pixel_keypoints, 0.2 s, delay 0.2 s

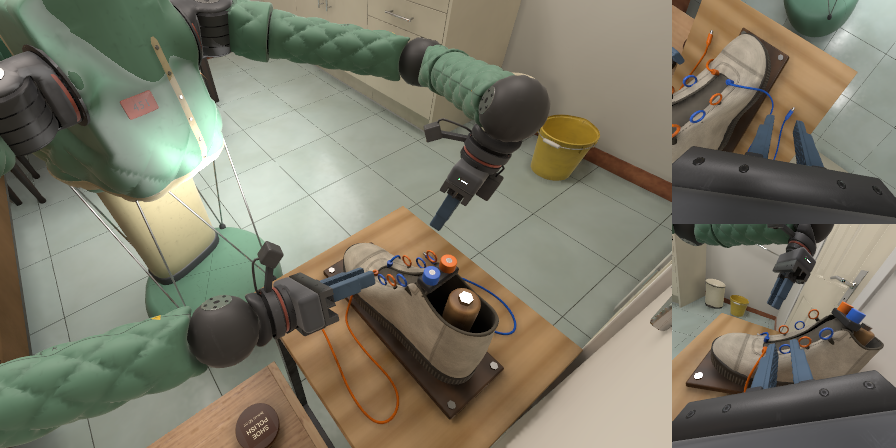R 38 81 554, 87 -26 43, 46 7 -89, 18. L 185 -11 640, -28 70 65, 55 -44 71, 28. Camera 582, -4 -68 -73

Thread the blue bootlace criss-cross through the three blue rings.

R452621500518575500531583500 L624451525610516526594534543
